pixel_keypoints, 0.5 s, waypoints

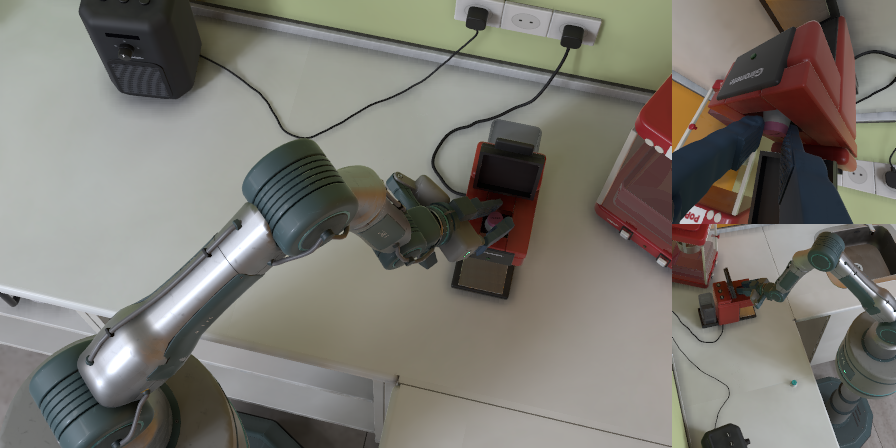R 257 -22 1822, 69 -16 70, -51 -80 32, 23. Camera 1931, -4 -35 -94

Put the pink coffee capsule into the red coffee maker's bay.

R610497501665501500645459503
